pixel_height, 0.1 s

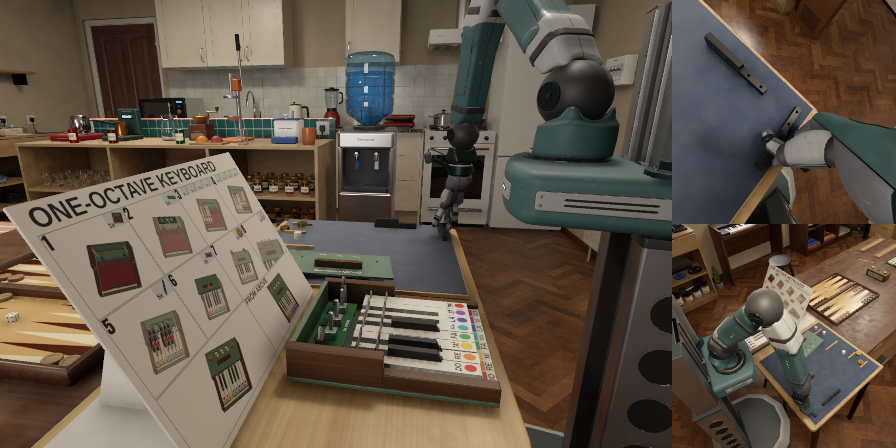R 299 302 1009, -12 79 -59, 17 61 78, 0, tips 55 60 107, 20 45 120, 6 40 64. Base. Camera 341, 0 28 96, 100 1 0

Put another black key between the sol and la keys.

R450229031500500500500t500499500i500500500m500500501 B500500500
